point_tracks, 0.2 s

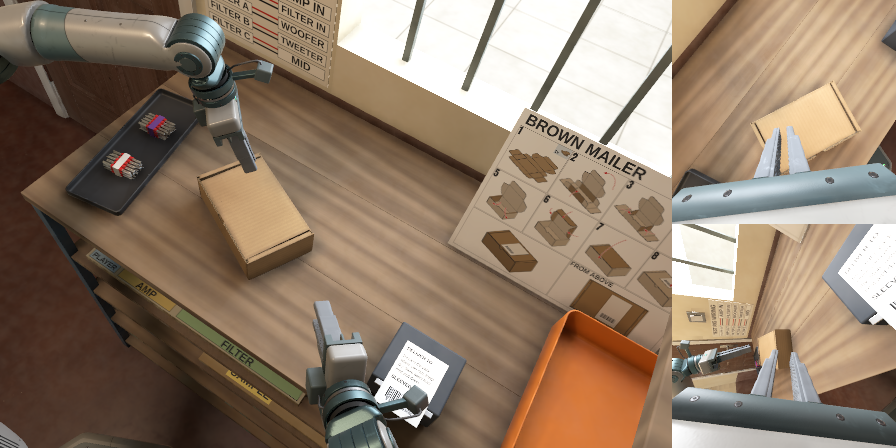R -21 143 810, -20 -46 86, -7 89 46, 23. L -161 -115 972, 16 54 82, 21 80 -57, 12. Base. Camera 888, 10 -55 -83
0: (337.4, 371.2, 0.707)
1: (321.9, 304.9, 0.800)
2: (320.4, 327.4, 0.820)
10: (226.2, 114.1, 0.873)
11: (248.4, 166.9, 0.963)
12: (246.5, 154.4, 0.981)
base: (0.000, 0.000, 0.000)

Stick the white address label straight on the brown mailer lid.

0: (359.5, 440.3, 0.681)
1: (352.5, 358.5, 0.771)
2: (346.2, 380.7, 0.795)
10: (227.6, 100.9, 0.887)
11: (252.6, 151.3, 0.980)
12: (248.4, 144.9, 0.991)
